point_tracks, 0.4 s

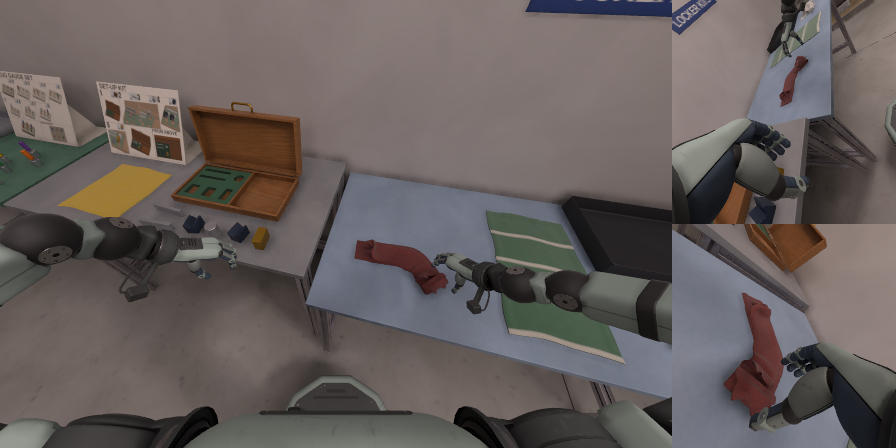R 308 150 635, -4 57 82, -40 -76 50, 71, tips 12 -2 105, 18 81 105, 4 81 105, -10 81 102. L -272 107 523, 1 64 77, -86 39 -31, 42, tips 13 -12 104, 18 -67 105, 3 -67 106, -11 -67 102. Base. Head 0 50. Camera 1467, 0 -64 -77
0: (466.0, 257.1, 0.536)
1: (454.6, 290.4, 0.612)
2: (433.8, 262.1, 0.658)
3: (0.012, -0.002, 0.105)
4: (0.018, 0.081, 0.105)
5: (0.004, 0.081, 0.105)
6: (-0.010, 0.081, 0.102)
10: (192.7, 238.4, 0.431)
11: (204.5, 275.0, 0.513)
12: (231.9, 262.8, 0.533)
13: (0.013, -0.012, 0.104)
14: (0.018, -0.067, 0.105)
15: (0.003, -0.067, 0.106)
16: (-0.011, -0.067, 0.102)
base: (0.000, 0.000, 0.000)
head: (0.000, 0.872)

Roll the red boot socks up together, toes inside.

0: (479.2, 284.8, 0.526)
1: (452.7, 299.4, 0.633)
2: (438.7, 268.7, 0.647)
3: (0.013, -0.002, 0.105)
4: (0.018, 0.082, 0.105)
5: (0.004, 0.081, 0.106)
10: (192.8, 238.0, 0.432)
11: (204.5, 274.6, 0.514)
12: (231.8, 262.5, 0.534)
13: (0.012, -0.012, 0.104)
15: (0.003, -0.067, 0.105)
